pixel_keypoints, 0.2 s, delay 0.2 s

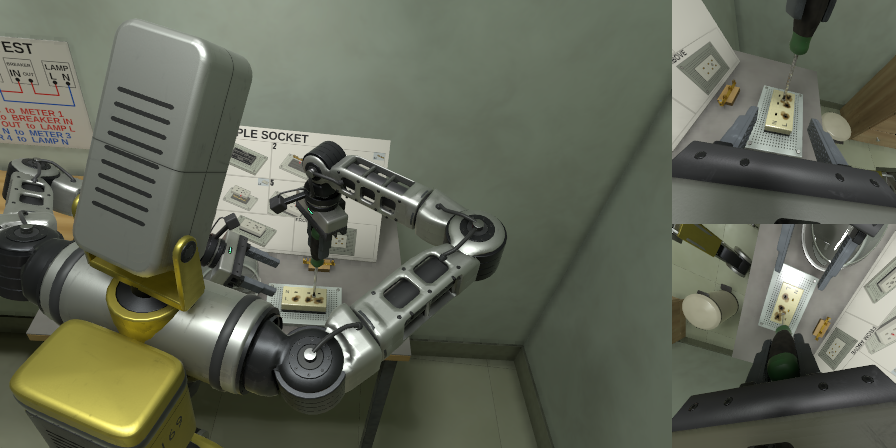R -35 45 1021, -8 72 69, -54 -61 58, 29. L -137 111 1082, 84 40 36, -1 68 -73, 70. Base. Camera 925, 8 -73 -68

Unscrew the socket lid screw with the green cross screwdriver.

R485466502486534516476532488 L383544500433601500437553500 B500500500
